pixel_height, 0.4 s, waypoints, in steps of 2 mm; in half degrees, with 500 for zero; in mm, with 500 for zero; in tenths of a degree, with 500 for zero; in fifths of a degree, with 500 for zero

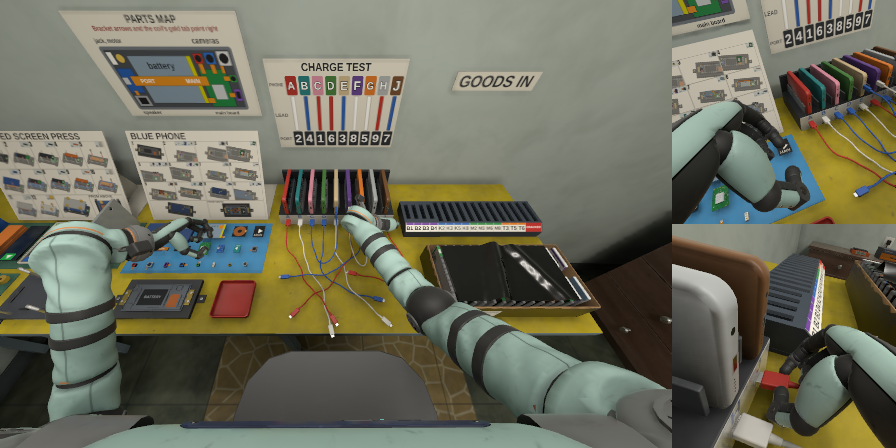R 172 619 482, 9 83 56, 99 -2 -13, 5, tips 11 27 90, 15 52 94, 5 38 52. L -285 430 279, 57 82 3, 5 0 -100, 14, tips 14 -21 91, 14 -58 91, 6 -37 62. Base. Head 0 49. Camera 1442, 0 79 62, 100 0 0

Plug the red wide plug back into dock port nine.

R384228410500491503508t500495500i500504499m500500500 L209244506500500500501t499501500i500500500m500500500 B500500500
